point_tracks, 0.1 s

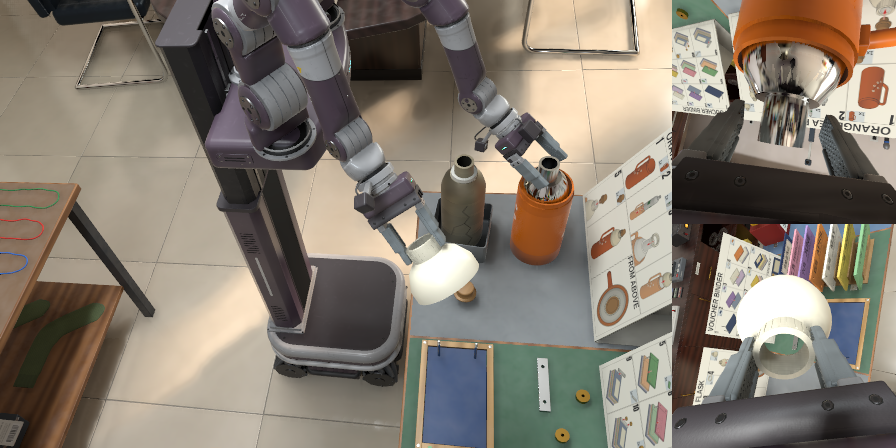R 147 39 1067, 57 81 15, -80 50 34, 55. L 458 -118 1351, 72 69 10, 59 -68 42, 80. Base. Camera 1344, -13 -60 -79
0: (382.2, 188.1, 1.049)
1: (441.0, 234.8, 1.055)
2: (403.4, 256.7, 1.080)
10: (510.2, 128.6, 1.339)
11: (559.3, 153.1, 1.372)
12: (538.2, 183.4, 1.330)
base: (0.000, 0.000, 0.000)

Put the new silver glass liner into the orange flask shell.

0: (382.2, 188.1, 1.049)
1: (437.2, 237.0, 1.057)
2: (407.1, 254.6, 1.077)
10: (509.7, 127.9, 1.339)
11: (558.8, 152.4, 1.373)
12: (537.6, 182.7, 1.330)
